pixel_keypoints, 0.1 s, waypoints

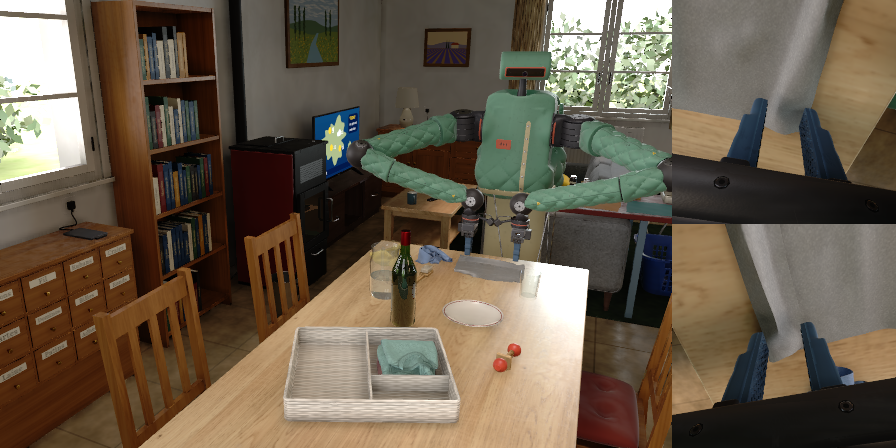R 526 106 2231, -2 97 25, -38 23 -90, 30. L 696 127 2165, -2 97 26, 38 -23 90, 29. Base. Camera 811, 0 -95 -30

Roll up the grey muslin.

R632496503 L681504503678546503677551503 B500501500
